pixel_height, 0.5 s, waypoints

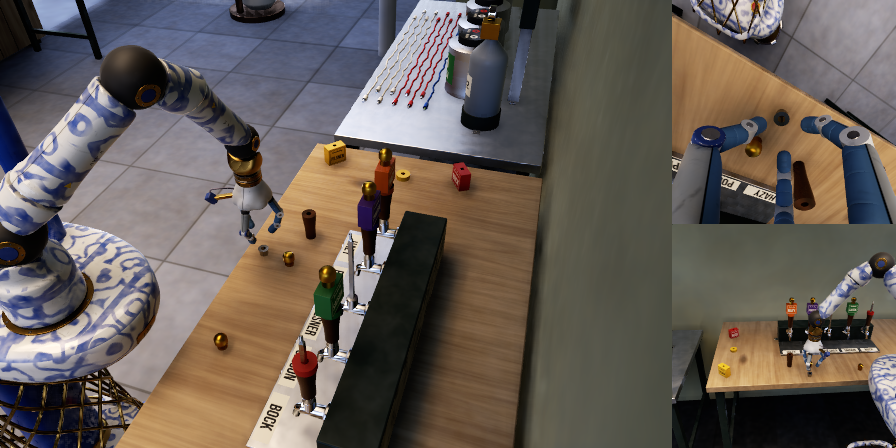R -220 864 980, 0 100 1, 33 -1 94, 45, tips 0 -31 146, 26 15 146, -27 15 146. Base. Camera 941, -3 66 75, 100 4 0

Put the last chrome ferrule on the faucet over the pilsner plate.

R262245025499499499491t500506500i493496499m507496499 B500500500
